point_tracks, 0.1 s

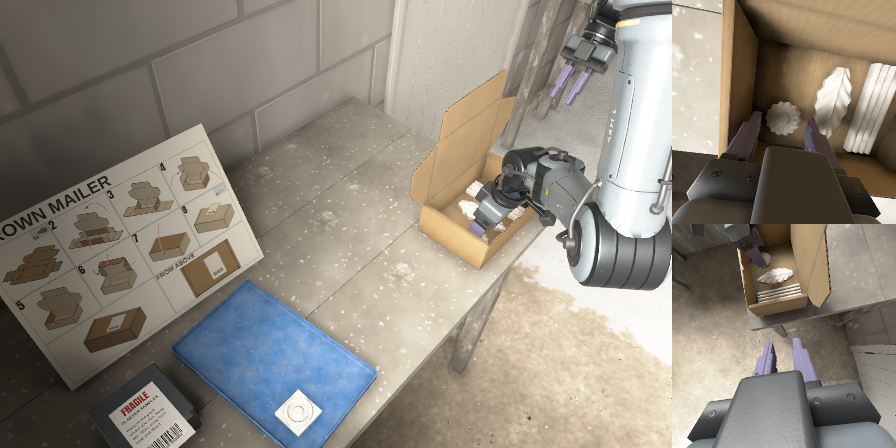R 506 -285 1146, -41 84 35, -71 -53 47, 26. L 307 13 1093, -17 55 82, 70 -51 49, 63. Base. Camera 1630, 3 -67 -74
0: (593.2, 43.3, 1.105)
1: (571.2, 99.5, 1.136)
2: (552.5, 90.9, 1.157)
10: (504.3, 195.7, 0.995)
11: (490.3, 219.3, 1.114)
12: (468.3, 239.5, 1.073)
base: (0.000, 0.000, 0.000)

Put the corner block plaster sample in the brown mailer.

0: (593.1, 43.3, 1.104)
1: (571.1, 99.5, 1.136)
2: (552.4, 90.9, 1.157)
10: (509.8, 178.4, 0.959)
11: (494.7, 204.7, 1.077)
12: (472.1, 225.0, 1.036)
